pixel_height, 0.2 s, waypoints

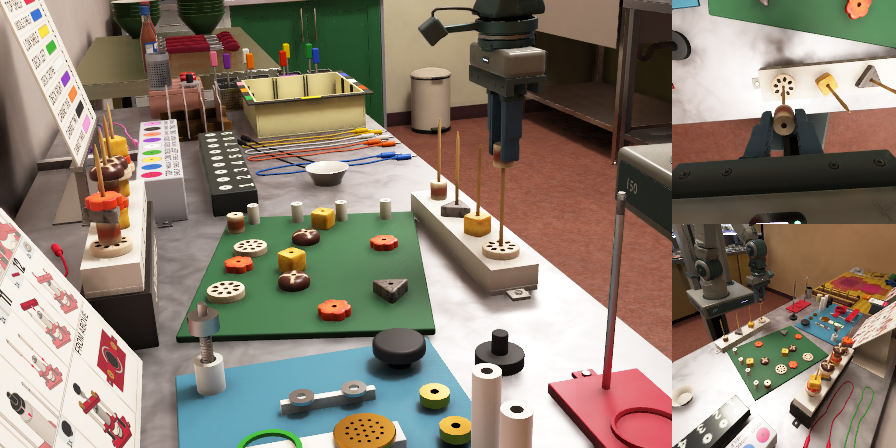R 189 250 906, 1 100 0, -21 0 98, 24. Base. Camera 422, -2 35 94, 100 5 0

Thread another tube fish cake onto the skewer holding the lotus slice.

R503149169500500500508 B500500500
